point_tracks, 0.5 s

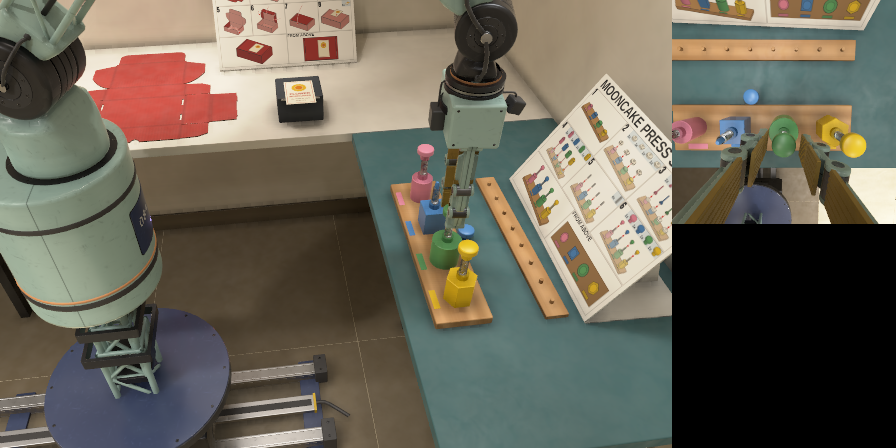R 212 -33 1033, 1 74 67, 0 67 -74, 47. Base. Camera 1627, 0 -74 -67
0: (461.8, 149.9, 0.952)
1: (449.8, 193.1, 1.057)
2: (455.4, 217.3, 1.008)
base: (0.000, 0.000, 0.000)

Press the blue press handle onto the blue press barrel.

0: (468.7, 126.1, 0.929)
1: (455.2, 172.7, 1.034)
2: (461.9, 196.4, 0.984)
